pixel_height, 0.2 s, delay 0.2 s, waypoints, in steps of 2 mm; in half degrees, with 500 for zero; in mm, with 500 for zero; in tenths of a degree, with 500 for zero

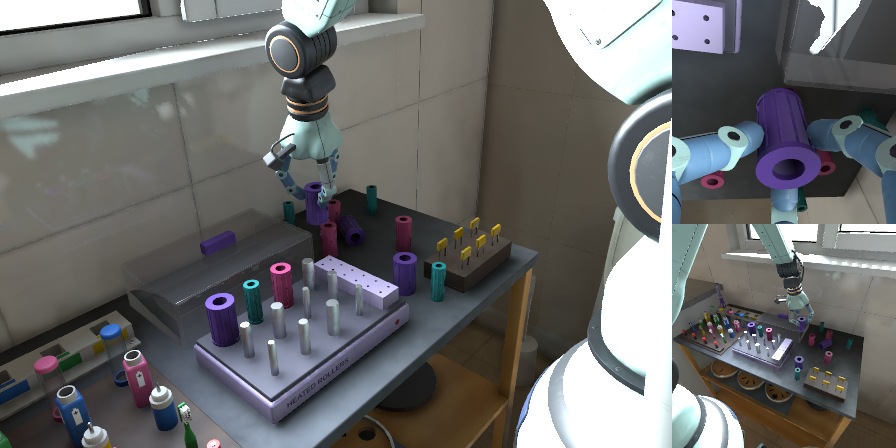R -48 355 804, 1 97 24, -43 -21 88, 32, tips 0 -23 146, 21 12 146, -20 12 146. Base. Camera 1272, -2 46 89, 100 5 0

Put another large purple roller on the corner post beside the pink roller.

R305212462499508500486t500515493i482490491m519489491 B499500500
